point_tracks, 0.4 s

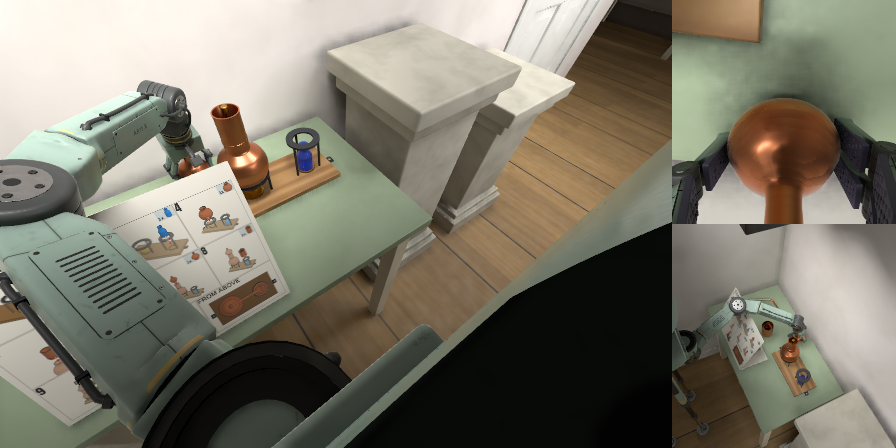R -399 -151 797, -19 39 90, -74 54 -40, 81. Base. Camera 588, 0 -59 -81
0: (180.1, 141.2, 0.689)
1: (209.4, 160.9, 0.817)
2: (175.3, 177.6, 0.777)
base: (0.000, 0.000, 0.000)

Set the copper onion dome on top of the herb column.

0: (167.1, 117.6, 0.636)
1: (199.6, 143.4, 0.762)
2: (165.6, 158.4, 0.726)
